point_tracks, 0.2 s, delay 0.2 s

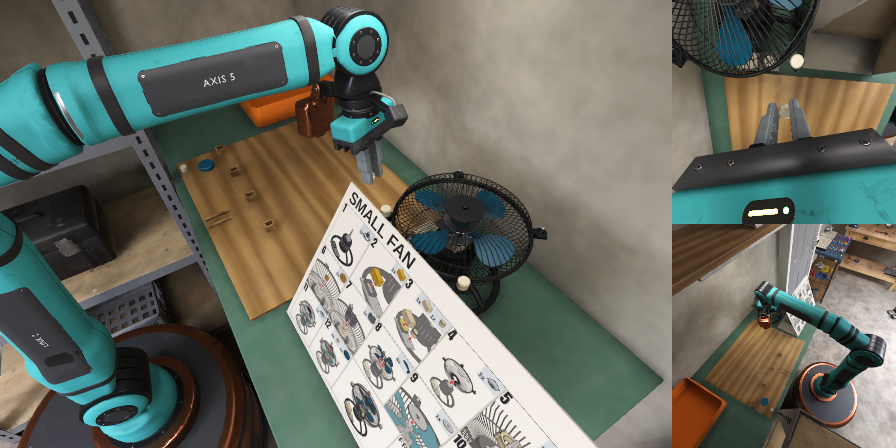R 65 -92 659, 19 75 63, -67 57 -47, 17. Base. Camera 637, -5 -67 -74
0: (361.2, 109.6, 0.583)
1: (377.2, 167.2, 0.668)
2: (364.6, 177.6, 0.650)
base: (0.000, 0.000, 0.000)

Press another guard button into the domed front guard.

0: (445.5, 89.1, 0.525)
1: (449.6, 156.3, 0.608)
2: (444.5, 162.8, 0.598)
